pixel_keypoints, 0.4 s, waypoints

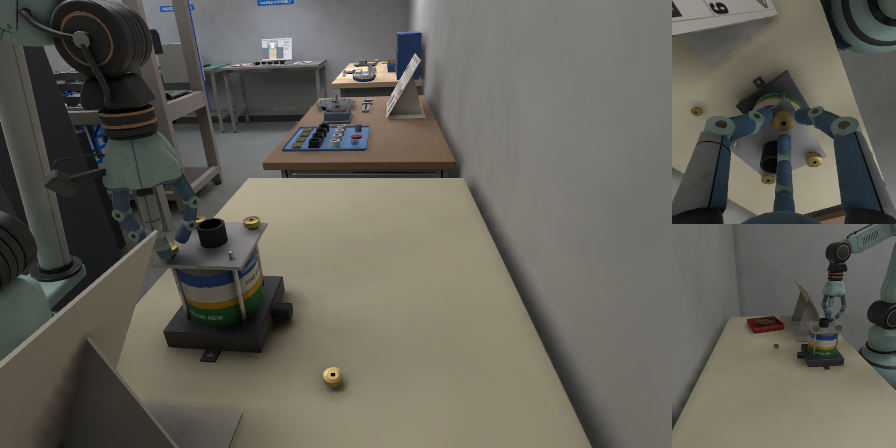R -237 23 520, 4 88 47, -35 -43 83, 30, tips 0 -23 147, 20 11 146, -20 12 147. Base. Camera 431, -5 -88 -47

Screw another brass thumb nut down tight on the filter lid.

R307408510337535536325527482t500506500i496498500m505497500 B500500500
